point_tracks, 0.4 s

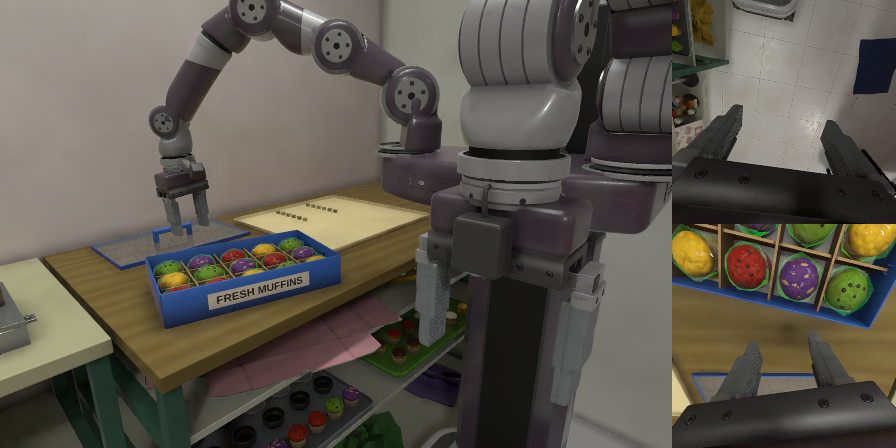R -320 2 900, 7 94 34, -60 31 -74, 56. L 121 98 317, 2 96 28, 72 18 -67, 94. Base. Camera 358, -2 -96 -28
0: (178.9, 170.2, 0.860)
1: (203.9, 218.7, 0.928)
2: (174.2, 229.3, 0.872)
10: (506.5, 198.1, 0.283)
11: (572.4, 381.9, 0.279)
12: (427.2, 323.5, 0.356)
base: (0.000, 0.000, 0.000)

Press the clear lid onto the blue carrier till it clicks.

0: (171.1, 169.3, 0.927)
1: (187.4, 210.1, 1.015)
2: (175.3, 224.0, 0.948)
10: (506.3, 198.0, 0.284)
11: (572.4, 381.7, 0.279)
12: (427.2, 323.4, 0.356)
